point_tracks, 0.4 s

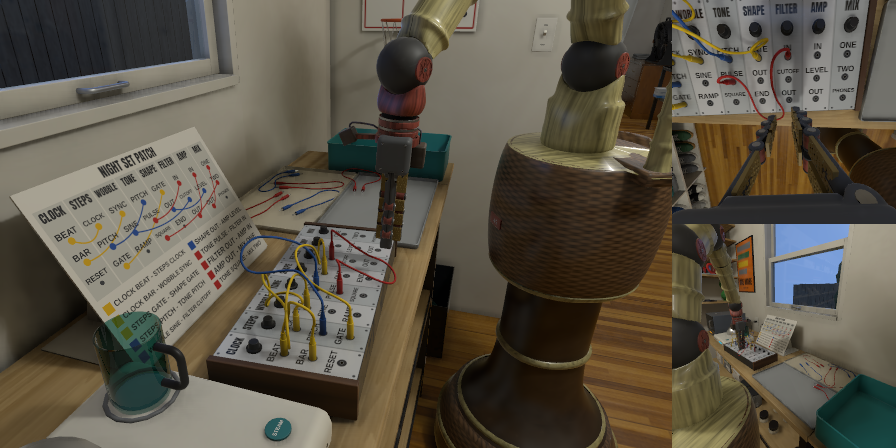R 91 16 791, -4 90 43, 23 -41 88, 24. Base. Camera 1318, 0 -91 -42
0: (393.2, 166.5, 0.739)
1: (385.1, 237.5, 0.771)
2: (388.3, 226.8, 0.810)
base: (0.000, 0.000, 0.000)

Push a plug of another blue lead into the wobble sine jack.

0: (385.9, 192.3, 0.756)
1: (378.4, 260.7, 0.788)
2: (381.7, 249.1, 0.827)
